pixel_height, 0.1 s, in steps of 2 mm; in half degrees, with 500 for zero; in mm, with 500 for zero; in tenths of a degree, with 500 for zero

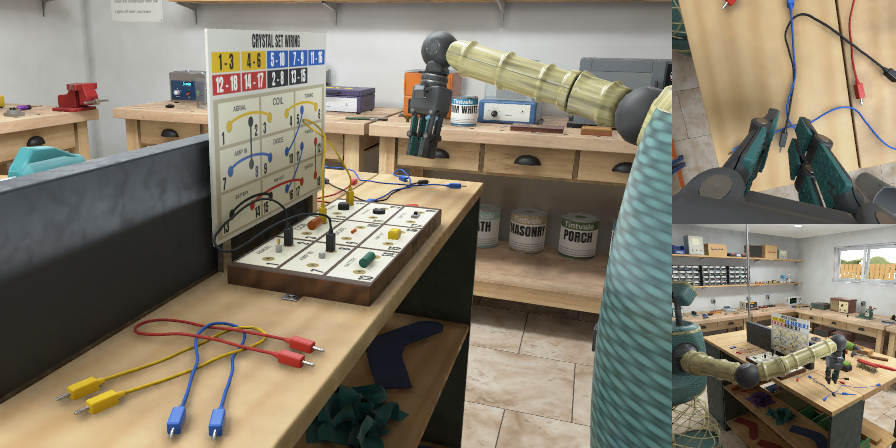R 206 247 1518, -15 98 -15, -67 1 74, 24. Base. Camera 1219, 0 27 96, 100 -2 0

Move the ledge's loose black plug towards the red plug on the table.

R422157474501496500500 B500500500
